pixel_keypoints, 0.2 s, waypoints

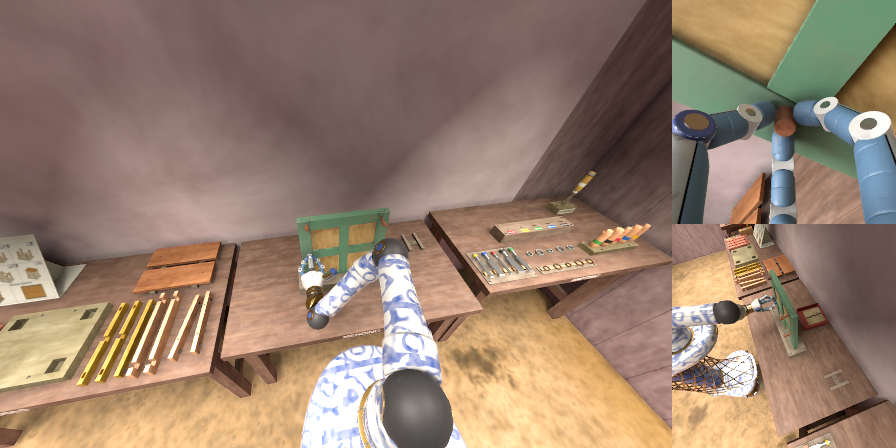R -106 139 918, -19 -67 72, 1 73 68, 15, tips 0 -15 145, 14 9 145, -13 7 145. Base. Head -10 43. Camera 942, 0 -73 -68

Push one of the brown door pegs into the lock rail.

R477587500473543494474555506t500492501i507503501m492506501 B500500500
